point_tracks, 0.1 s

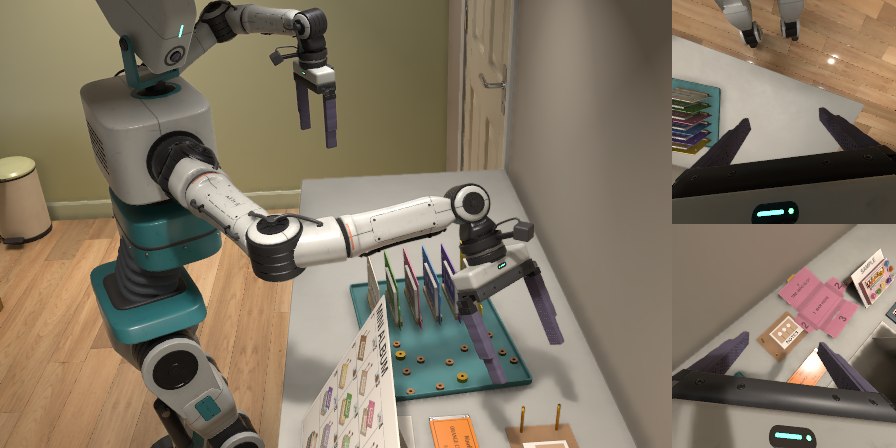R 301 207 1160, 38 92 5, -78 35 -52, 128. L -43 -216 1750, 6 87 49, -46 -41 79, 128. Base. Camera 1761, -6 -87 -49
0: (497.8, 284.7, 1.155)
1: (555.5, 334.5, 1.199)
2: (494.7, 376.2, 1.122)
10: (313.4, 83.4, 1.691)
11: (303.7, 122.7, 1.808)
12: (331.3, 142.2, 1.692)
base: (0.000, 0.000, 0.000)

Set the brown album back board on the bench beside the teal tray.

0: (502.1, 285.6, 1.157)
1: (561.5, 336.5, 1.195)
2: (499.5, 376.8, 1.120)
10: (313.4, 83.3, 1.691)
11: (303.7, 122.6, 1.808)
12: (331.2, 142.0, 1.692)
